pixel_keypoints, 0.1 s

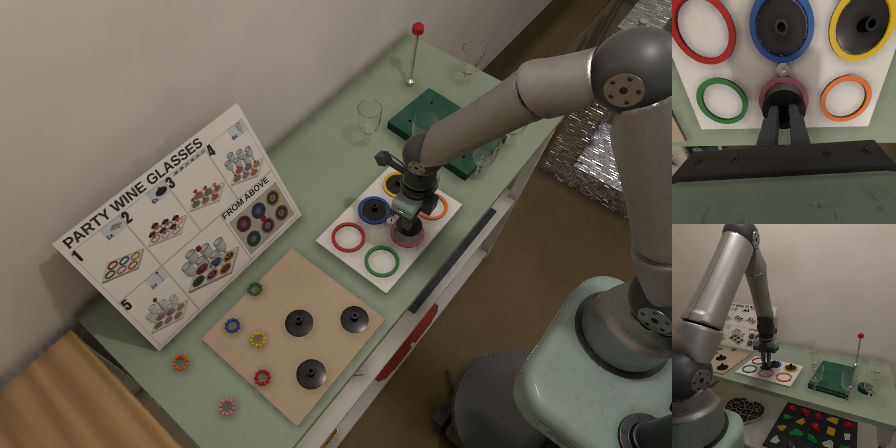R 159 -7 1077, 1 53 85, 59 -69 42, 12. Camera 976, -1 -53 -85

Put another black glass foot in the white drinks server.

R578451510568504510575492508
